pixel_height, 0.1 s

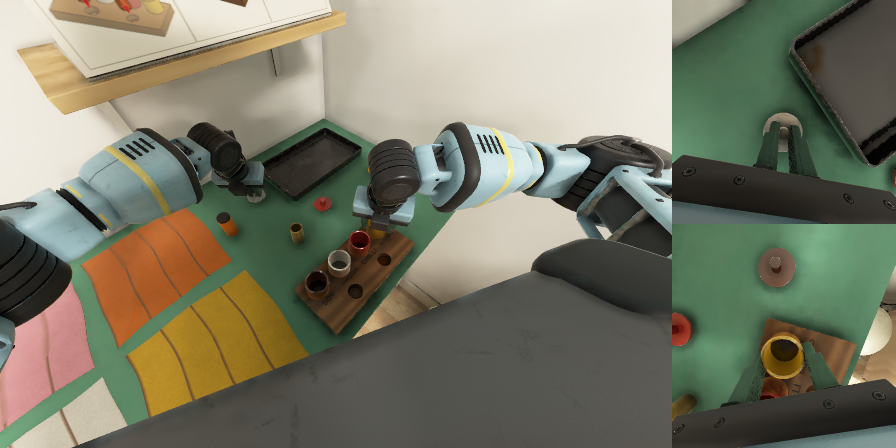R 97 430 306, 6 97 22, 97 0 -25, 47. L -227 454 437, 1 94 35, 100 0 -1, 13. Base. Head -19 54. Camera 480, 0 81 58, 100 0 0

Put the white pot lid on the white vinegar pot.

R376225047500500500494 L254191026500500500496 B500500500
